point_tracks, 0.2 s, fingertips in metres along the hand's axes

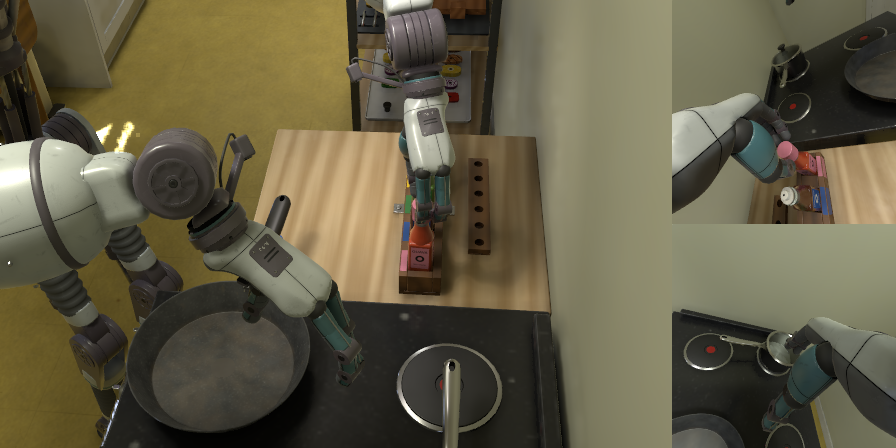R -42 132 944, 6 70 71, 83 36 -42, 119, tips 21 -14 152, 30 130 154, 6 130 155. L 138 -38 1286, 4 70 71, -25 -68 69, 37, tips 21 -30 153, 34 -87 155, 9 -86 154. Base. Camera 1084, -5 -70 -71
0: (289.3, 267.5, 0.858)
1: (252.3, 311.3, 0.973)
2: (348.8, 361.3, 0.914)
3 thumb: (0.021, -0.014, 0.152)
4 index: (0.030, 0.130, 0.154)
5 middle: (0.006, 0.130, 0.155)
10: (424.3, 140.7, 1.201)
11: (415.8, 187.5, 1.305)
12: (427.3, 210.9, 1.266)
13 thumb: (0.021, -0.030, 0.153)
14 index: (0.034, -0.087, 0.155)
15 middle: (0.009, -0.086, 0.154)
base: (0.000, 0.000, 0.000)

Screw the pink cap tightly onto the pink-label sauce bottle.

0: (289.2, 267.8, 0.859)
1: (252.4, 311.6, 0.973)
2: (348.8, 361.5, 0.914)
10: (423.7, 140.7, 1.201)
11: (411.7, 188.7, 1.304)
12: (430.3, 210.0, 1.267)
